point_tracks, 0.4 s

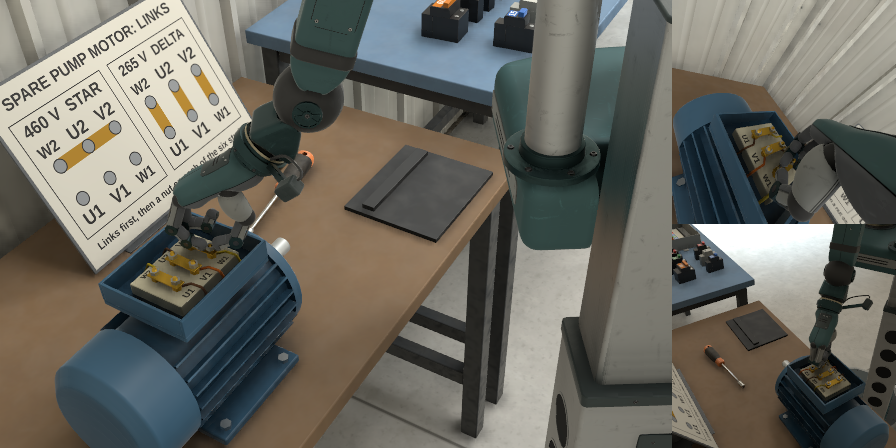R -151 31 1017, -4 81 59, -99 -9 5, 0, tips 17 35 106, 19 56 108, 7 44 72. Base. Camera 868, -6 -77 -64
0: (203.4, 163.7, 0.946)
1: (217.0, 249.2, 1.017)
2: (200.5, 247.8, 1.018)
3: (0.017, 0.035, 0.106)
4: (0.019, 0.056, 0.108)
5: (0.007, 0.044, 0.072)
base: (0.000, 0.000, 0.000)

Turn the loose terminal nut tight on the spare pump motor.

0: (203.3, 164.2, 0.947)
1: (218.6, 249.7, 1.017)
2: (198.7, 248.0, 1.019)
3: (0.019, 0.033, 0.106)
4: (0.018, 0.060, 0.108)
